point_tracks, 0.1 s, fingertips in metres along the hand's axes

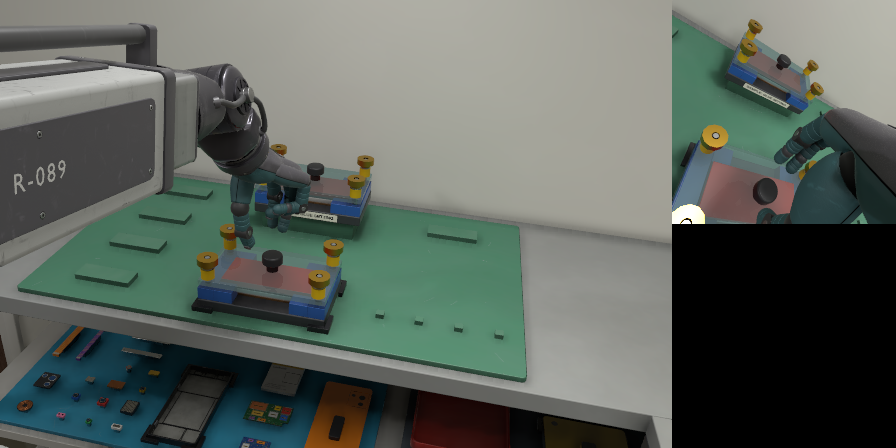R -93 7 864, -6 88 47, 55 -36 75, 44, tips 15 18 122, 24 77 123, 7 77 123, -9 31 78, -18 32 70. Base. Camera 536, 5 -88 -47
0: (263.8, 140.9, 0.808)
1: (246.7, 237.9, 0.840)
2: (278.2, 219.4, 0.888)
3 thumb: (0.015, 0.018, 0.122)
4 index: (0.024, 0.077, 0.123)
5 middle: (0.007, 0.077, 0.123)
6 ring: (-0.009, 0.031, 0.078)
7 little: (-0.018, 0.032, 0.070)
base: (0.000, 0.000, 0.000)

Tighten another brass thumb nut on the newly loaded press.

0: (246.5, 143.8, 0.802)
1: (238.1, 243.5, 0.831)
2: (254.2, 220.0, 0.887)
3 thumb: (0.015, 0.018, 0.121)
4 index: (0.024, 0.078, 0.123)
6 ring: (-0.008, 0.031, 0.077)
